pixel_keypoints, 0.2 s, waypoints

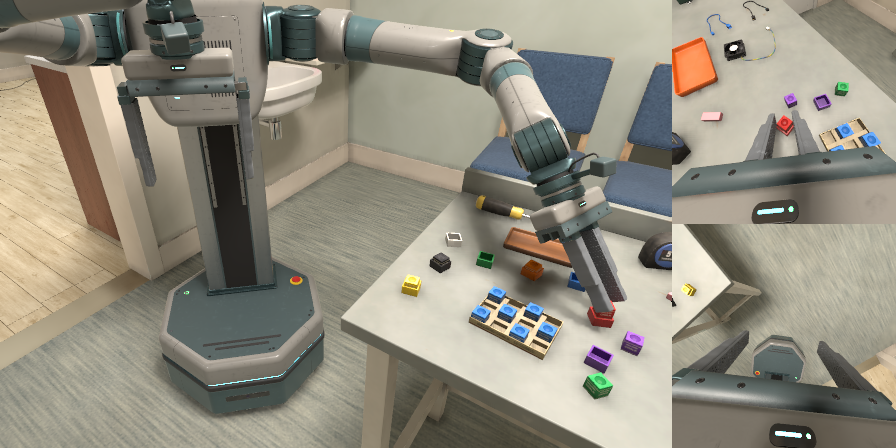R -198 -76 629, 0 85 53, -98 9 -15, 128. L 421 115 666, 38 92 -7, -83 30 -48, 30. Camera 498, 0 -85 -53

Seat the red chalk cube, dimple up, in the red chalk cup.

R349297500415416500311427500 L736511508760625510775609506
